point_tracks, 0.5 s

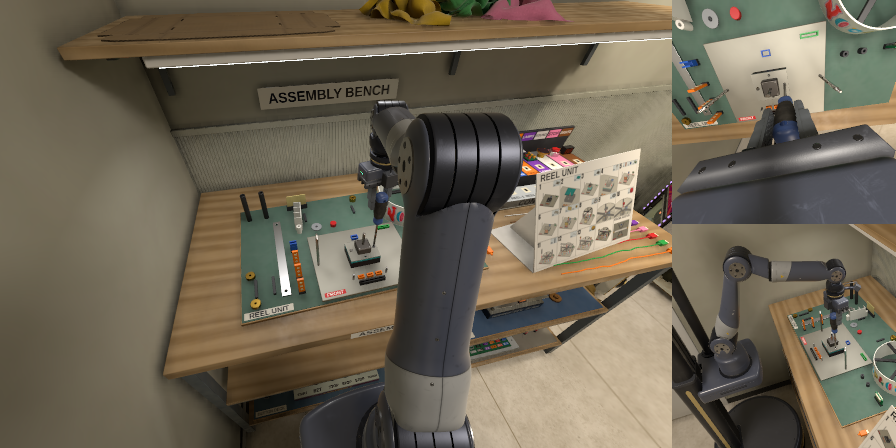R 112 -57 724, 0 72 69, 92 -26 27, 31. Base. Camera 688, 0 -72 -70
0: (382.6, 161.7, 0.641)
1: (368.8, 203.9, 0.717)
2: (385.7, 199.2, 0.731)
base: (0.000, 0.000, 0.000)

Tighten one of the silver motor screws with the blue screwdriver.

0: (384.6, 163.0, 0.645)
1: (370.9, 201.8, 0.730)
2: (386.6, 203.2, 0.726)
